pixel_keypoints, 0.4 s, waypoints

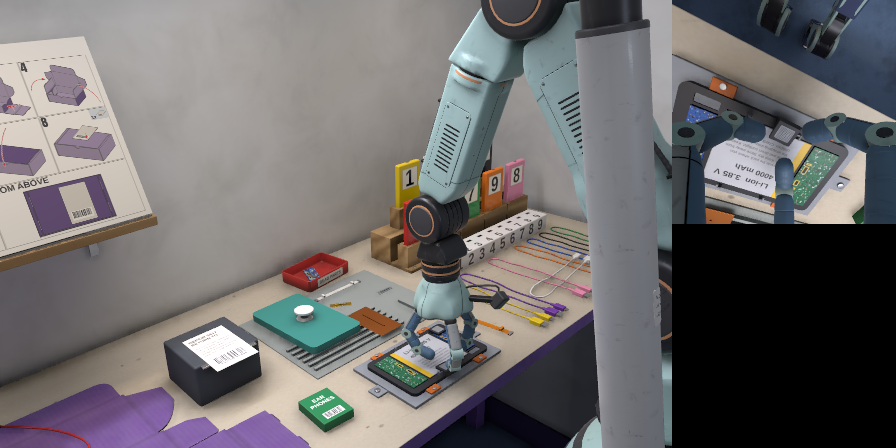R 183 224 1019, 11 95 30, -80 26 -55, 37, tips 0 -27 133, 23 14 133, -23 14 133. Base. Camera 1426, -5 -93 -37

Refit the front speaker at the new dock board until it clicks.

R605616507621704507597724507t500500500i500500500m500500500
